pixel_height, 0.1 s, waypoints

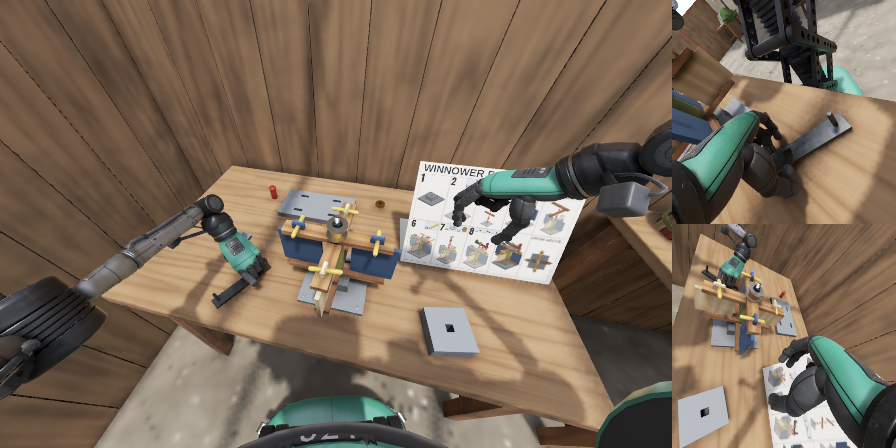R 260 299 274, -1 100 0, -69 0 73, 50, tips 15 14 124, 24 79 125, 6 79 125, -10 40 66, -22 39 59. L -252 574 330, 0 100 0, -74 0 68, 26, tips 16 -18 107, 16 -75 108, 6 -44 74, -10 -40 66, -21 -39 60. Base. Head -3 41. Camera 591, 0 73 69, 100 -1 0

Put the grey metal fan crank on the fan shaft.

R478227291501500500499i500500500m500500500r500500500l500500500 L248279000500502500501t500500500i500499501m500500499r500500499l500500500 B500500500
